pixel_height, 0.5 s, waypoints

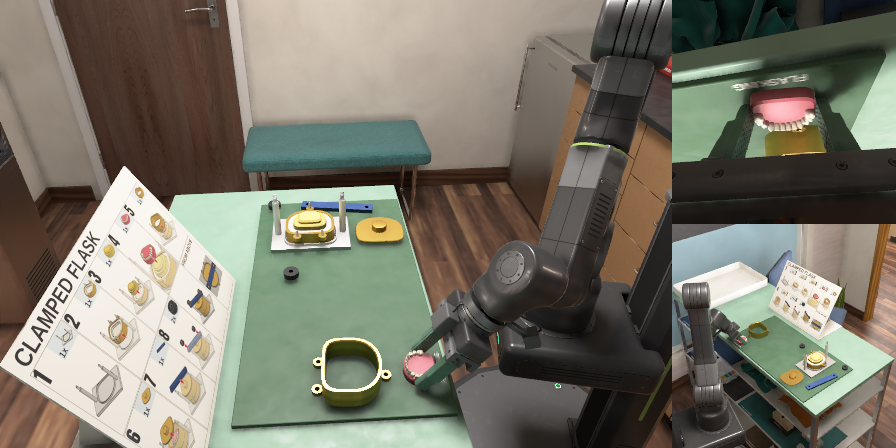R 122 628 527, -56 83 2, -5 0 -100, 58. Base. Camera 652, -1 56 83, 100 2 0

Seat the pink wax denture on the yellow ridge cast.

R390300080500539500496 B500500500
